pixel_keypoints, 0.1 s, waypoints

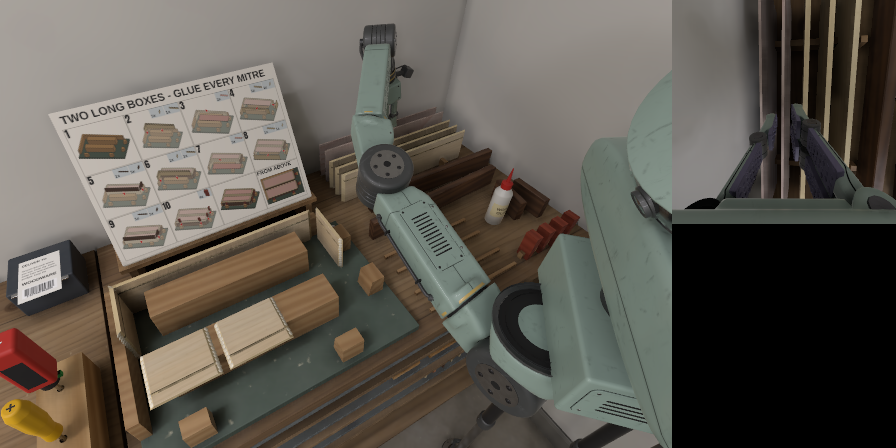R 139 -287 1048, 17 49 85, 49 71 -50, 18. Base. Camera 693, -1 -70 -71

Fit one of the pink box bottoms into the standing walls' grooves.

R547304521 B500500500
